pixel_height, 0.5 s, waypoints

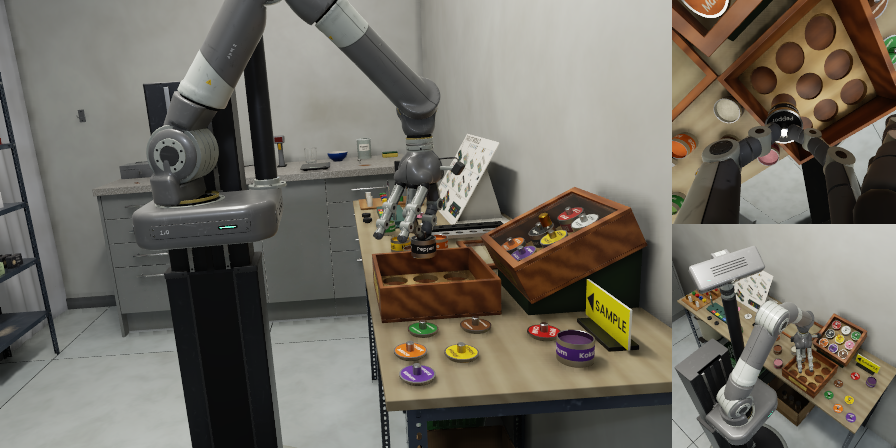R 174 300 1174, 0 100 0, -65 0 -76, 6, tips 0 -16 174, 30 126 156, 0 14 177, -30 126 156. Base. Camera 439, -2 23 97, 100 8 0

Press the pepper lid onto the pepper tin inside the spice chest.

R424251083501501500494t500527486i500500500m500458474r500500500 B501500499
